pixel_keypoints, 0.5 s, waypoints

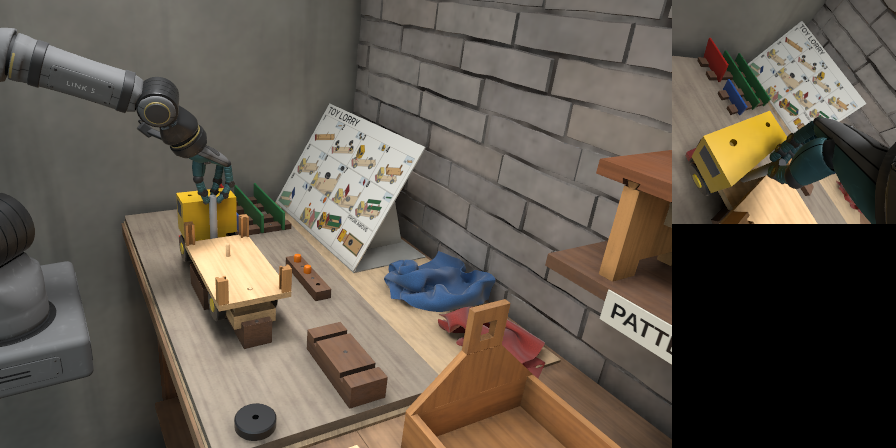R -234 -51 1049, -9 92 39, 74 -20 64, 6, tips 12 28 105, 20 44 106, 5 50 105. Camera 576, 6 -91 -41

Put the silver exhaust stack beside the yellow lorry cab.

R376361497369456496383452499t500497500i500502500m500503501
